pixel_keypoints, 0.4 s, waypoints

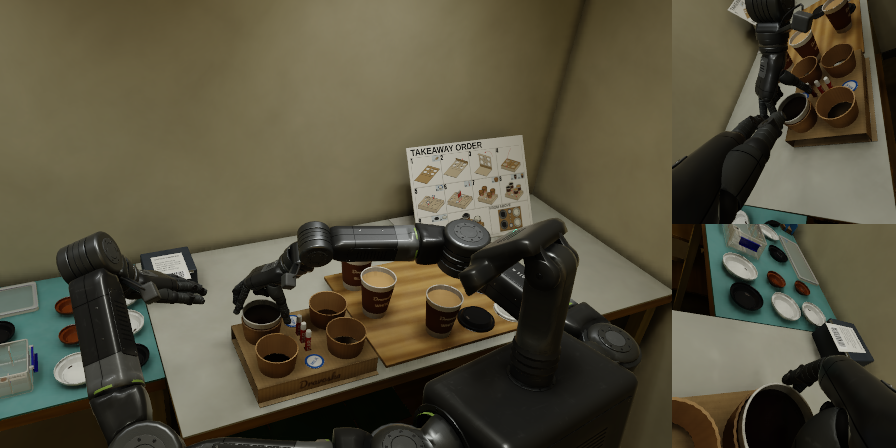R -159 193 1271, -7 85 52, -96 -20 20, 96, tips 15 -10 124, 23 103 125, 6 103 125, -10 40 65, -22 40 57. L -310 182 1041, -7 85 52, -53 41 -75, 30, tips 56 -104 75, 26 -143 96, 4 -153 102, -18 -145 97, -40 -123 85. Base. Camera 933, 7 -85 -51

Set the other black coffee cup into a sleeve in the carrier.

R431551502456628502406610502t500498499i500502499m500502500r500500501l501499502 L320570500316662502335641498t500500500i500500500m500500500l501500500 B499500500
